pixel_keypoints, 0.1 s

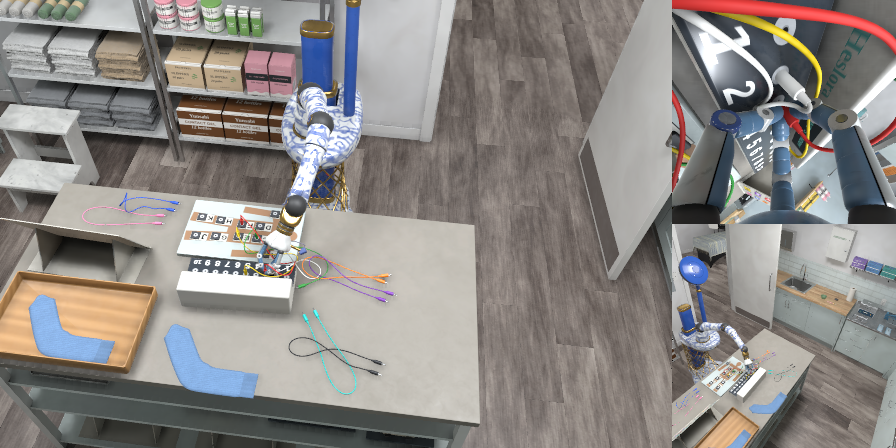R -244 161 2118, -42 89 17, -41 -2 -91, 5, tips 0 -10 144, 13 8 146, -7 0 143. Base. Camera 1796, 1 -65 -76

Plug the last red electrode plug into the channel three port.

R444522500432567505426567495t500526482i464479468m530487474 B500500500
